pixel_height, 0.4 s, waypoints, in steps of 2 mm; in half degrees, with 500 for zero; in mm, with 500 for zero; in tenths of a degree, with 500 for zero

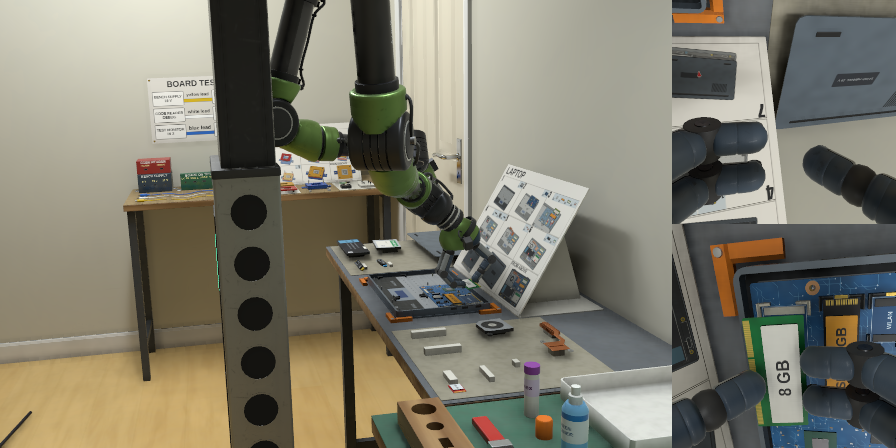R 274 480 1589, 17 99 1, -97 17 -17, 18, tips 0 -18 129, 12 17 130, -12 16 130. L 252 357 1870, 45 82 35, -23 -27 93, 18, tips 0 19 129, 12 -17 131, -12 -17 130. Base. Camera 1327, -1 20 98, 100 4 0

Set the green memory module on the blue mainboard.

R467288417501500500485t500503498i500497499m500498499 L439206485500501500499t500500500i500499500m500500500
